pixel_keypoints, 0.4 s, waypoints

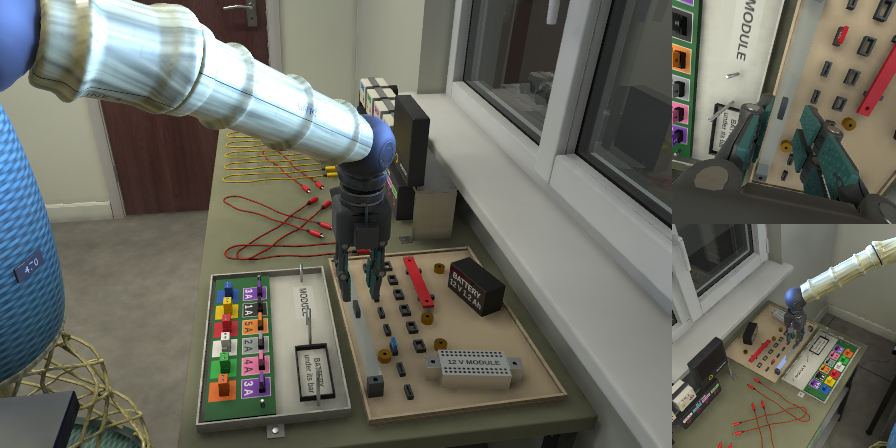R 36 92 857, -1 85 52, 99 -7 13, 32. Base. Camera 620, 0 -86 -51

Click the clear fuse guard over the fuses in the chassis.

R522521526508616525531613523 B500500500
